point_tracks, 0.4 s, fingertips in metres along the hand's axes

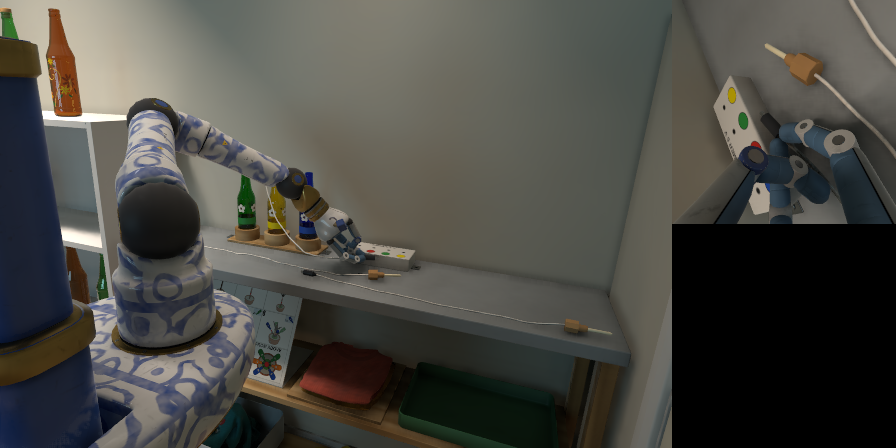R 63 80 1105, 67 70 23, -74 60 32, 14, tips 0 28 102, 8 -1 143, -8 -1 143. Base. Camera 424, 2 -96 -28
0: (327.8, 221.3, 1.077)
1: (365.3, 251.3, 1.100)
2: (355.1, 259.0, 1.110)
3 thumb: (0.000, 0.028, 0.102)
4 index: (0.008, -0.001, 0.143)
5 middle: (-0.008, -0.001, 0.143)
base: (0.000, 0.000, 0.000)

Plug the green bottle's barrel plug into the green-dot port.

0: (334.1, 211.1, 1.065)
1: (368.0, 243.6, 1.099)
2: (358.3, 247.3, 1.118)
3 thumb: (0.000, 0.028, 0.101)
4 index: (-0.006, -0.002, 0.135)
5 middle: (0.006, -0.002, 0.135)
